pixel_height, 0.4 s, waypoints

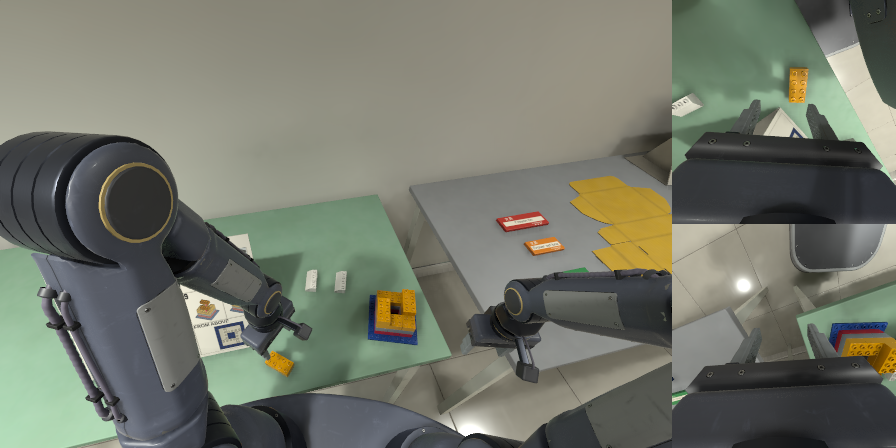R 319 645 218, 0 100 0, -100 0 6, 66. L -138 671 247, 0 100 0, -52 0 -85, 66. Base. Camera 759, 0 74 67, 100 0 0

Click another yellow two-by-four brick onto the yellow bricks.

R482348114 L276338088500500500500 B488492534
